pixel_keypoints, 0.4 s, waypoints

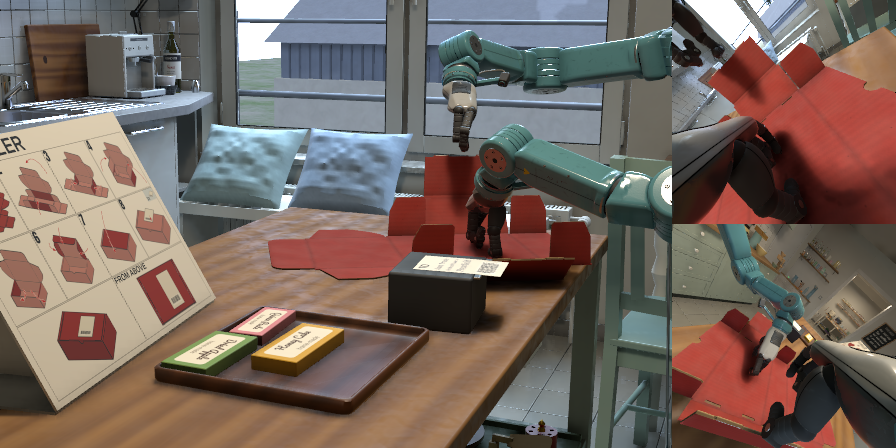R 233 -128 1792, -3 100 8, -16 7 -98, 26, tips 16 18 106, 16 76 108, 6 44 74. L 254 53 1674, -2 98 22, 24 21 -95, 26, tips 16 -18 106, 16 -75 107, 6 -43 74. Base. Camera 1253, 0 -98 -21

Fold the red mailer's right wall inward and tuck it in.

R651284514649380515649381518t500500500i500501500m500500501 L649455502653562499640552502t500500501i499496504m500500500 B500500500
